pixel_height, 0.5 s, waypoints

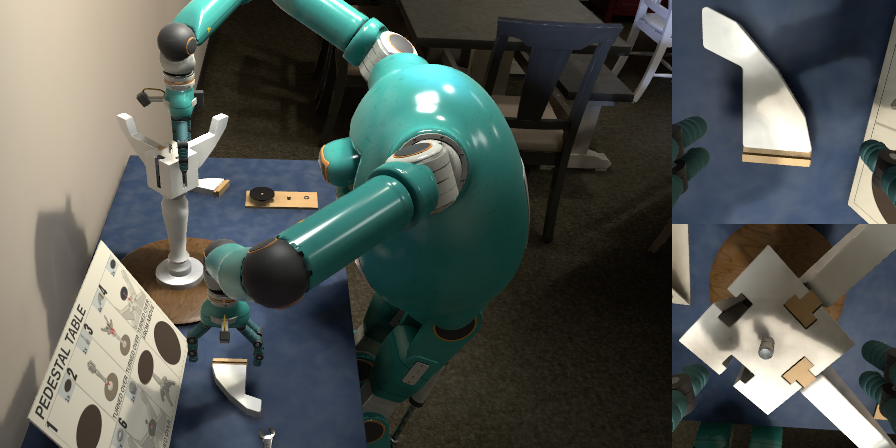R -273 715 1288, -1 100 1, -21 -2 98, 105, tips 0 -61 146, 12 60 147, -12 60 147. L -148 984 968, -1 100 0, -100 -1 -8, 104, tips 0 61 145, 12 -60 147, -12 -60 146. Base. Camera 1059, 4 56 82, 100 -7 0

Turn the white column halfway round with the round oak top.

R183155335498575501492t500500500i500500500m500500500 L225354075500500500501t500500500i500500500m500500500 B500500500
